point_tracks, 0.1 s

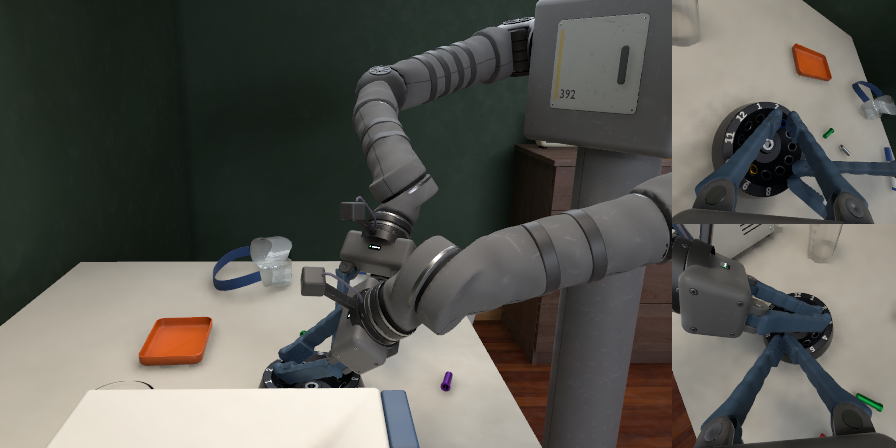R 14 164 717, -34 87 -37, -87 -14 47, 0. L -58 178 712, -66 47 59, 22 -63 74, 8. Camera 1173, 0 -96 -27
0: (374.7, 266.9, 0.761)
1: (352.6, 352.6, 0.712)
2: (338.8, 348.8, 0.721)
10: (353.0, 329.6, 0.641)
11: (292.1, 354.5, 0.722)
12: (286.1, 372.2, 0.701)

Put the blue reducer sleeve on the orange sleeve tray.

0: (374.4, 279.7, 0.766)
1: (353.1, 366.2, 0.718)
2: (339.4, 362.3, 0.728)
10: (352.8, 330.3, 0.639)
11: (291.9, 355.4, 0.720)
12: (285.9, 372.8, 0.700)
